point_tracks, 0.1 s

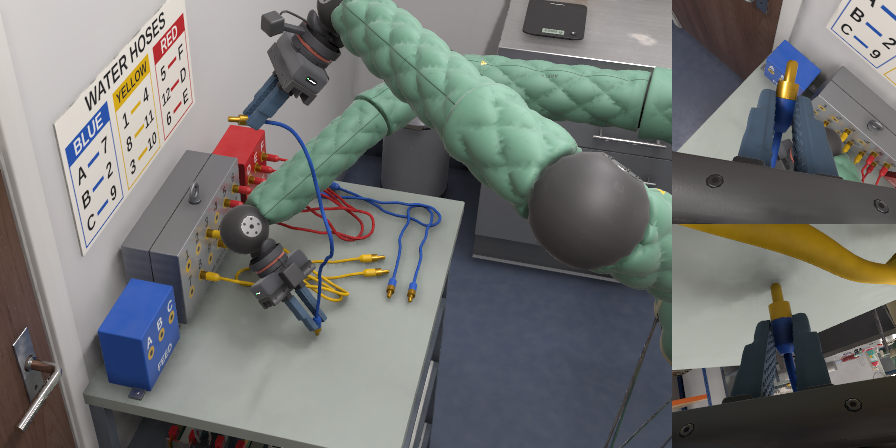R -38 174 1682, 60 79 14, 63 -57 53, 15. L -117 -156 1340, -65 68 33, -26 -61 75, 15. Base. Camera 1238, 1 -78 -63
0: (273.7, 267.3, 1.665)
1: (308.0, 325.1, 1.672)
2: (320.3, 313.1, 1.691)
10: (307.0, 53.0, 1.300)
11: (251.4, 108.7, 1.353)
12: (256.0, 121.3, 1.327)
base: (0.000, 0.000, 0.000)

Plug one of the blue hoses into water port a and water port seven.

0: (274.3, 262.4, 1.655)
1: (310.6, 318.2, 1.669)
2: (317.7, 311.3, 1.680)
10: (306.7, 52.9, 1.300)
11: (252.2, 111.3, 1.348)
12: (254.9, 118.6, 1.333)
